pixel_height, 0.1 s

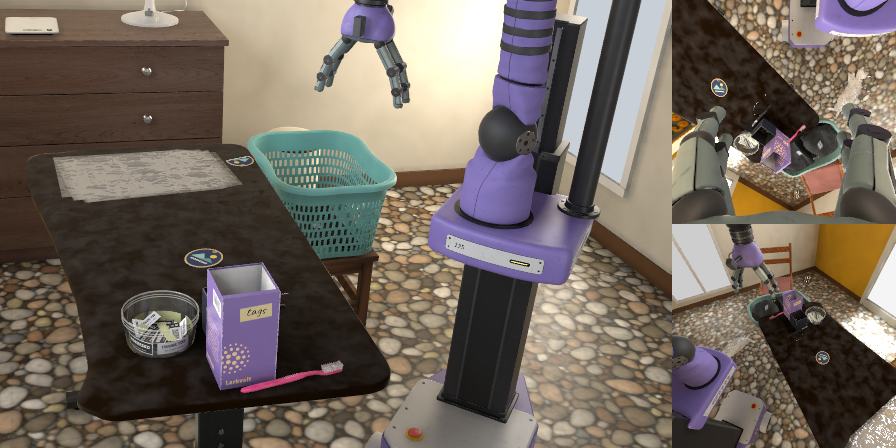R 80 413 1404, 0 100 0, 91 0 -41, 126, tips 18 -74 147, 18 74 147, -18 74 147, -18 -74 147. Camera 824, 4 43 90, 100 -8 0

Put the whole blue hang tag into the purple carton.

R350100386499494499500
